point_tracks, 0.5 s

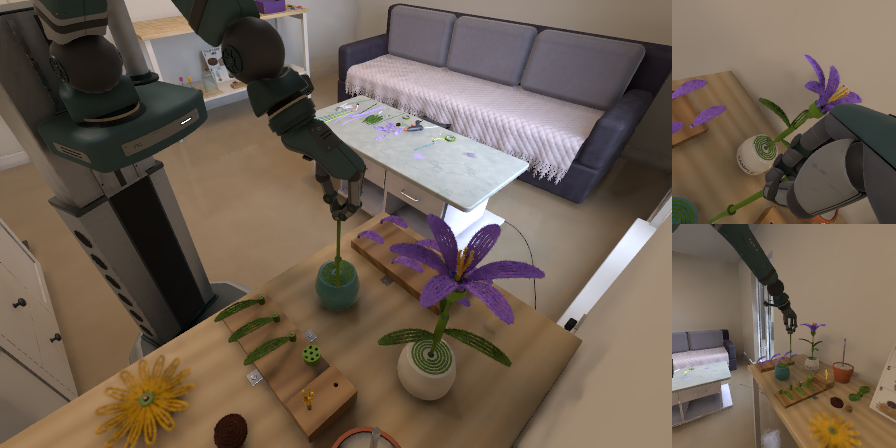R 4 -24 522, 1 75 66, 83 36 -42, 0, tips 16 42 123, 21 52 124, 4 51 124. Base. Camera 1443, -1 -75 -66
0: (336.9, 134.9, 0.442)
1: (332.0, 205.1, 0.526)
2: (343.0, 209.6, 0.518)
3: (0.016, 0.042, 0.123)
4: (0.021, 0.052, 0.124)
5: (0.004, 0.051, 0.124)
base: (0.000, 0.000, 0.000)

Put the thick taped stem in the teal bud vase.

0: (336.2, 121.6, 0.482)
1: (331.5, 189.2, 0.565)
2: (342.2, 192.6, 0.558)
3: (0.016, 0.044, 0.122)
4: (0.021, 0.050, 0.123)
5: (0.004, 0.049, 0.123)
